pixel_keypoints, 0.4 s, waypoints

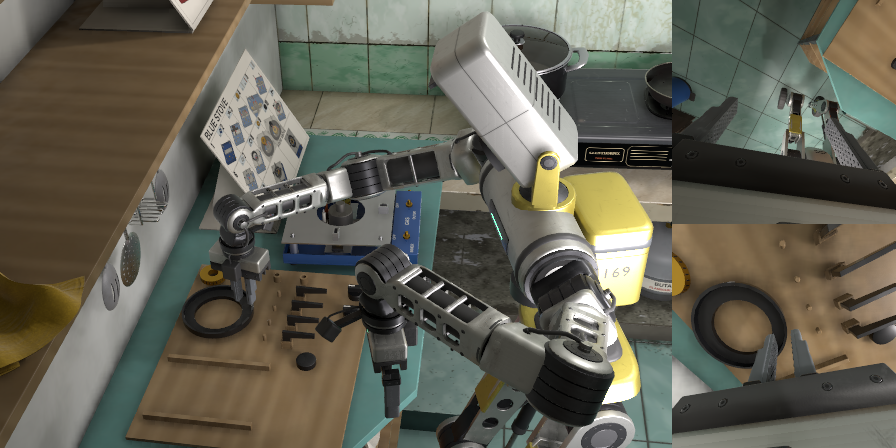R -186 146 1884, 5 79 61, 92 21 -34, 19. L 73 230 1369, 5 79 61, -11 -60 79, 110. Base. Camera 1338, -5 -79 -61

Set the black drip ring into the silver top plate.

R406570518403632518420640518 L547641500 B500500500
